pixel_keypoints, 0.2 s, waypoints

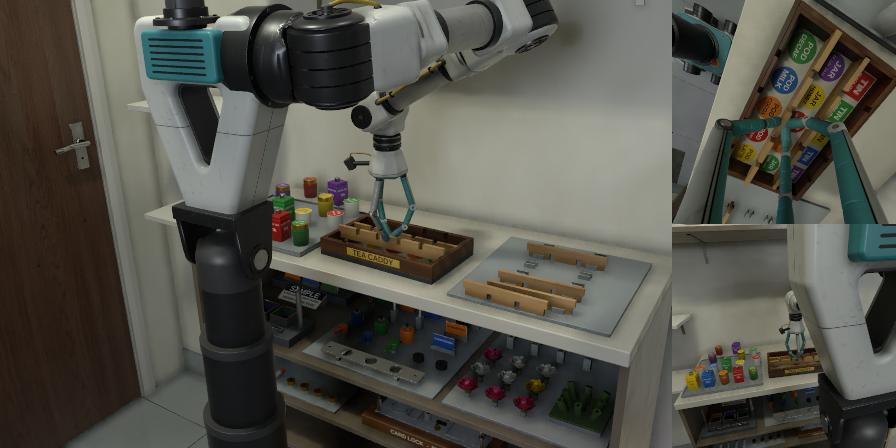R 119 27 1452, 5 93 37, 63 -32 71, 2, tips 0 -9 197, 4 5 197, -3 5 196. Base. Camera 604, -4 -93 -36

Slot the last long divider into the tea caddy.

R551445502543529490561512514t500532484i463476475m535477477
